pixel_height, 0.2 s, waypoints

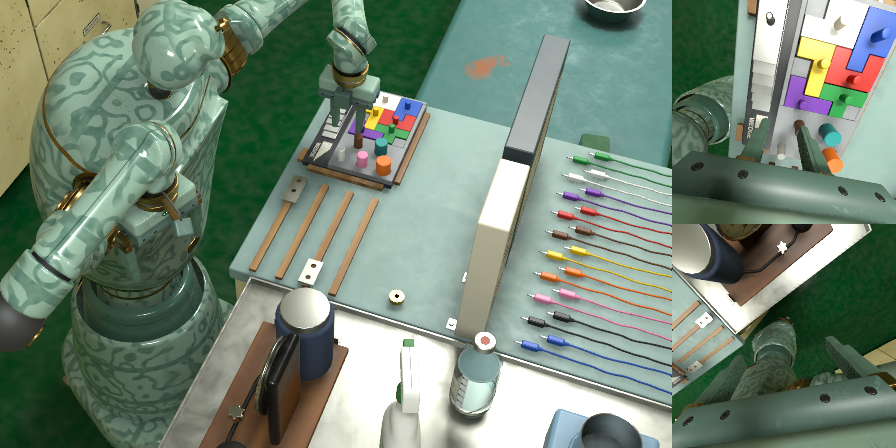R -233 1092 893, 0 100 0, -68 0 -74, 110. L 53 1287 1390, 0 100 2, 94 1 -35, 39. Base. Camera 1359, 2 75 66, 100 -2 0

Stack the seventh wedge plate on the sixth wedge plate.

R164249267500500500500 L333142072498500500500
